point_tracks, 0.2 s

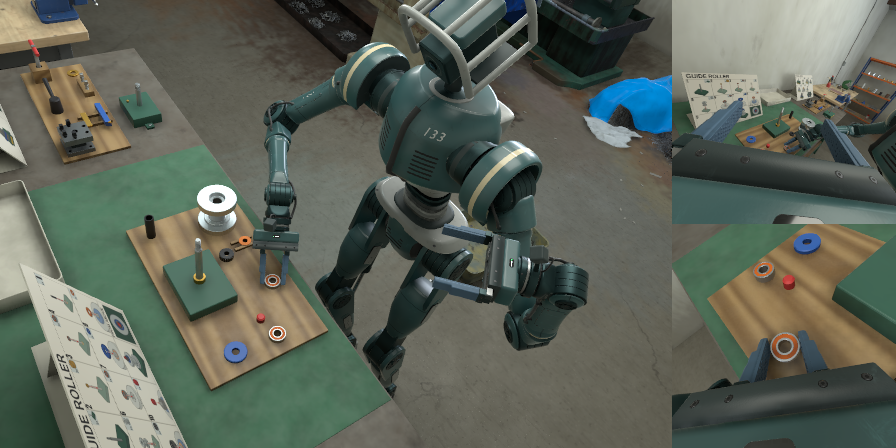R -156 137 1324, -7 100 -3, -99 -7 -15, 40. L 188 55 923, -96 -24 12, 26 -72 64, 110. Base. Camera 1095, 15 -68 -72
0: (275.3, 230.0, 1.327)
1: (284.0, 279.1, 1.328)
2: (259.6, 277.8, 1.320)
10: (514.1, 272.5, 0.908)
11: (448.8, 227.4, 0.965)
12: (439.0, 284.8, 0.881)
base: (0.000, 0.000, 0.000)

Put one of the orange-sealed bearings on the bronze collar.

0: (275.4, 229.9, 1.327)
1: (276.0, 278.7, 1.326)
2: (267.8, 278.2, 1.323)
